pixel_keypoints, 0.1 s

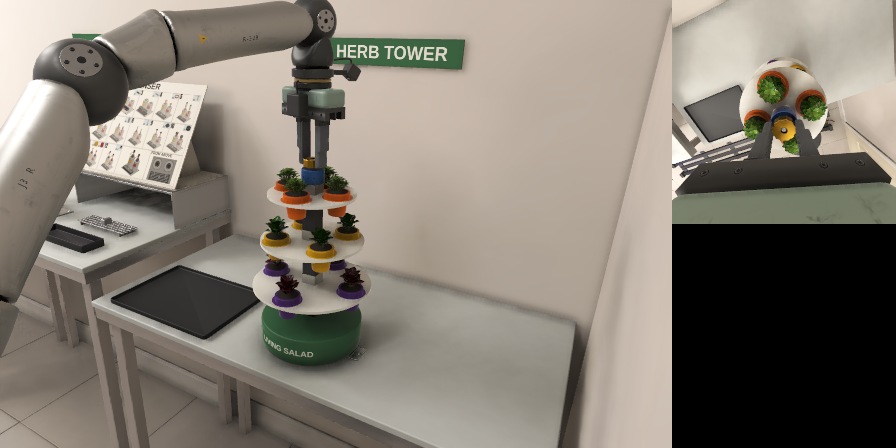R -41 -116 831, -2 93 36, 71 26 -66, 31. Base. Camera 560, 2 -94 -35

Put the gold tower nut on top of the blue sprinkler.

R476298500465398505488407496 B500500500
